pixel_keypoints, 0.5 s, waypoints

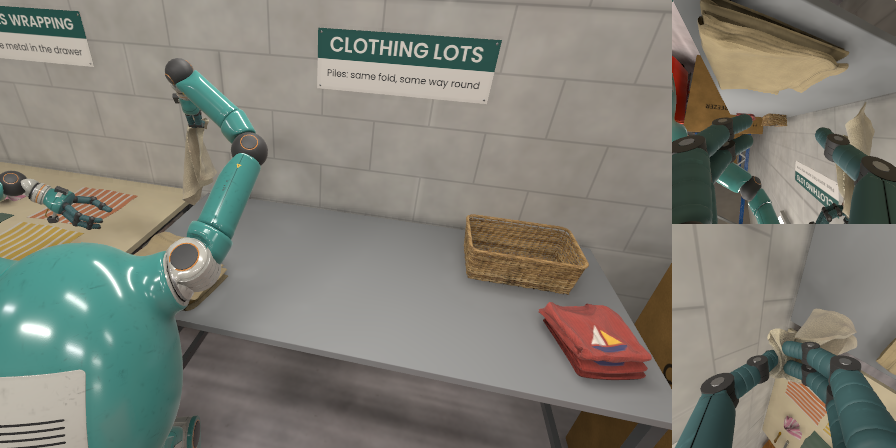R -448 -339 1279, -11 30 95, 7 95 -29, 2, tips 0 -13 146, 12 6 144, -12 6 145. L -714 -26 1193, 85 38 36, -12 -52 85, 65, tips 0 42 146, 12 -41 147, -12 -41 146. Base. Camera 828, 4 -85 -52

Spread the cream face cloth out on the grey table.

R354311500363342499363347501t500528485i500485492m500481491 L223462500271475503260498496t500501500i500499500m500500500 B500500500
